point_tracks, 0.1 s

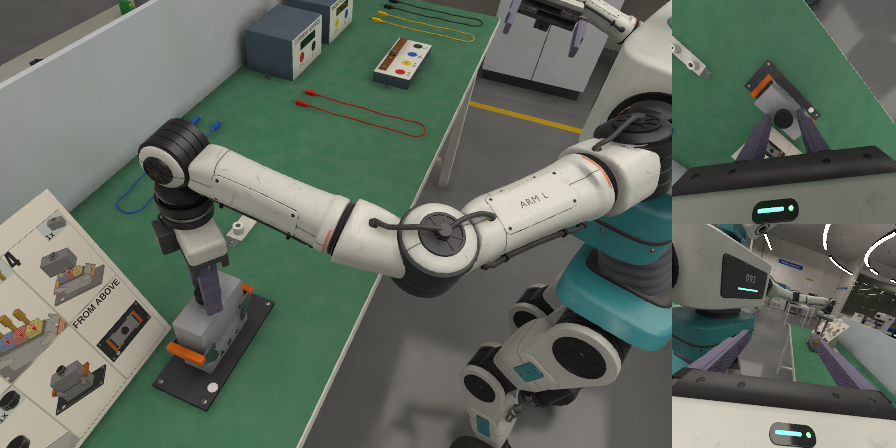R 419 -381 1020, -39 69 -60, -91 -40 14, 128. L -192 100 741, -5 69 72, 51 64 -58, 48. Base. Camera 753, 4 -70 -71
0: (547.9, 11.1, 1.092)
1: (575.1, 49.3, 1.010)
2: (505.3, 24.3, 1.030)
10: (193.2, 236.2, 0.655)
11: (213.9, 307.4, 0.721)
12: (197.6, 274.7, 0.760)
base: (0.000, 0.000, 0.000)

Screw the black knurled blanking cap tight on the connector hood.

0: (548.0, 11.1, 1.092)
1: (575.2, 49.3, 1.010)
2: (505.5, 24.3, 1.030)
10: (191.9, 230.4, 0.647)
11: (215.5, 308.7, 0.707)
12: (194.1, 265.1, 0.759)
